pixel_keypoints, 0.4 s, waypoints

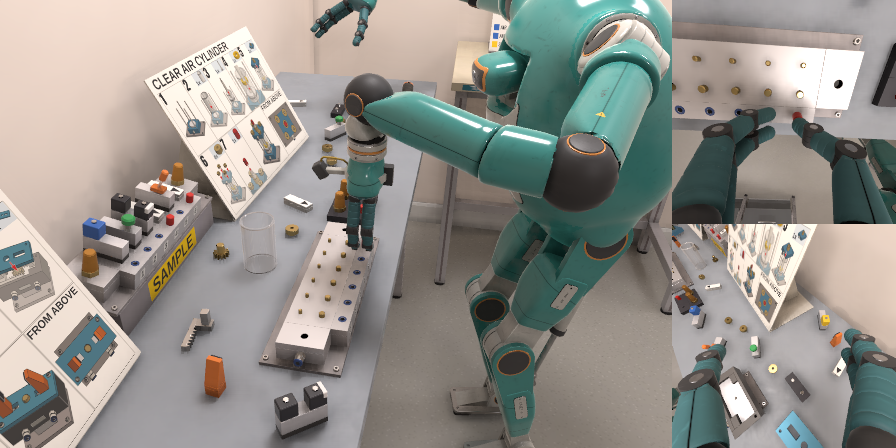R 2 -476 1459, -56 82 -9, -67 -39 63, 126, tips 0 -75 146, 12 74 147, -12 74 147. L 46 20 953, 0 85 53, 21 -52 83, 18, tips 0 18 146, 12 -17 147, -12 -17 146. Base. Camera 1438, 0 -85 -53

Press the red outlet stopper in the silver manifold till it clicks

R526162500t500500500i500500500m500500500 L530404499530490506525516491t500512501i500495499m500495500 B500500500
